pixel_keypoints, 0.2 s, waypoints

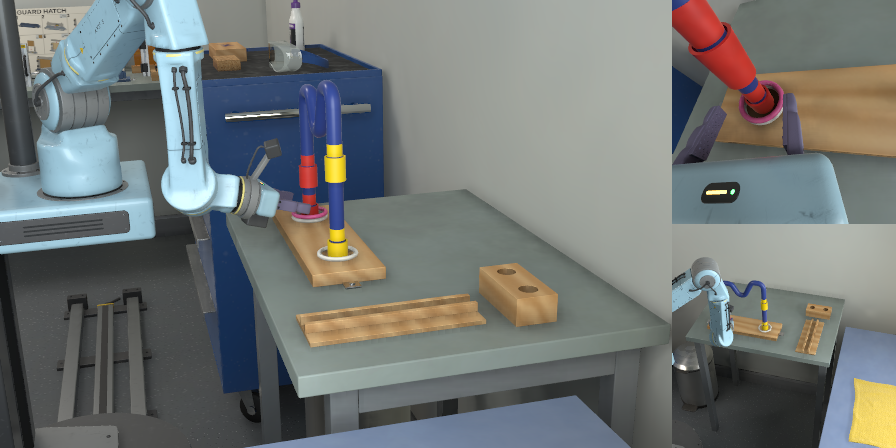R -57 -28 1439, 88 16 45, 40 27 -87, 72. Base. Camera 461, -3 -95 -30

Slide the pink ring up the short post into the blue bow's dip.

R412463508467471507487492508 B500499500
